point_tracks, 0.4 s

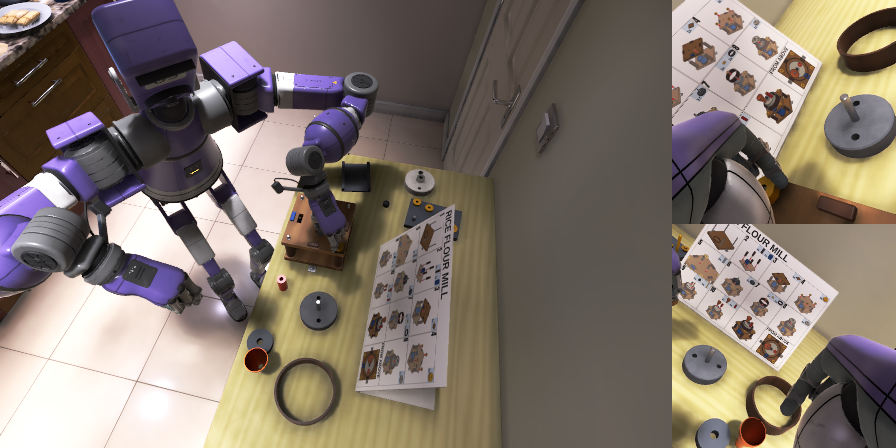R -284 133 656, -2 55 83, 98 16 -8, 28, tips 15 17 124, 15 76 125, 6 44 74, -10 40 66. L -24 40 946, -1 55 84, -58 -68 44, 27, tips 15 -19 124, 16 -79 126, 6 -44 74, -10 -40 66. Base. Camera 1786, 1 -55 -83
0: (151.4, 266.4, 0.556)
1: (165.9, 293.8, 0.658)
2: (190.9, 298.4, 0.654)
3: (0.015, 0.017, 0.124)
4: (0.015, 0.076, 0.125)
5: (0.006, 0.044, 0.074)
6: (-0.010, 0.040, 0.066)
10: (325.1, 212.1, 0.846)
11: (320.6, 232.2, 0.957)
12: (330.9, 244.8, 0.936)
13: (0.015, -0.019, 0.124)
14: (0.016, -0.079, 0.126)
15: (0.006, -0.044, 0.074)
16: (-0.010, -0.040, 0.066)
base: (0.000, 0.000, 0.000)

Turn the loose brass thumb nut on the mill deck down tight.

0: (151.5, 265.8, 0.556)
1: (166.0, 293.4, 0.658)
2: (191.0, 298.0, 0.654)
10: (331.0, 205.4, 0.857)
11: (326.4, 226.5, 0.967)
12: (335.8, 237.6, 0.949)
14: (0.016, -0.070, 0.125)
16: (-0.010, -0.040, 0.065)
